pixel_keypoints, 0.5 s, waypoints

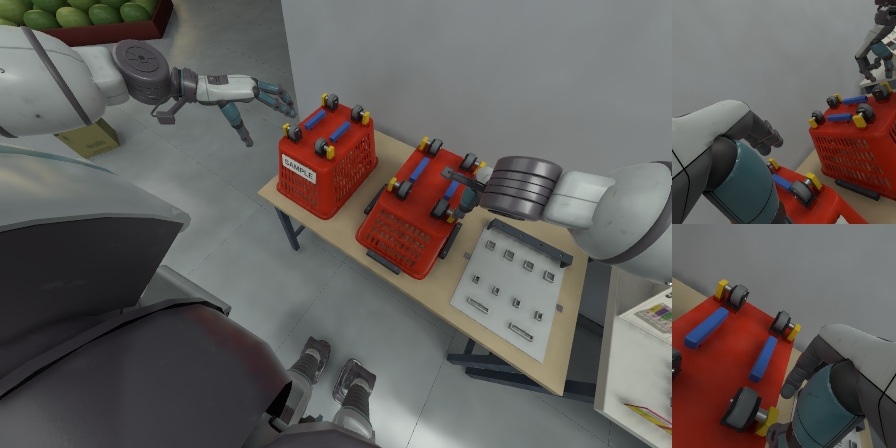R 333 -46 589, 0 45 89, 62 -70 36, 19, tips 21 31 153, 23 86 155, 9 54 93. L -179 -259 594, 40 32 86, -85 49 21, 119, tips 21 14 152, 30 -130 154, 6 -130 154. Base. Camera 809, 0 -49 -87

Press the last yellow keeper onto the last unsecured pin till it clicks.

R652431508622479510626469503t500508500i501491500m500500500 L396296499i500500500m500500500 B500500500
